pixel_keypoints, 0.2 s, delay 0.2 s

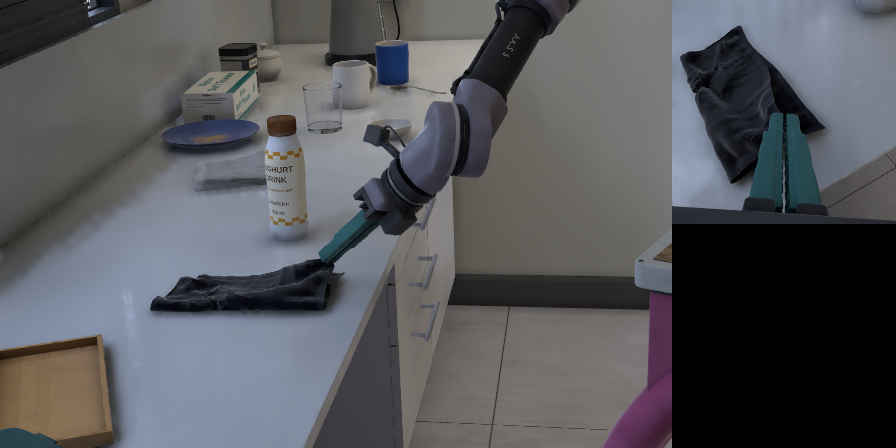R -6 39 1491, -63 58 52, 67 6 74, 2. Camera 1394, -6 -94 -33

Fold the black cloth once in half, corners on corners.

R556465507493544508502545505
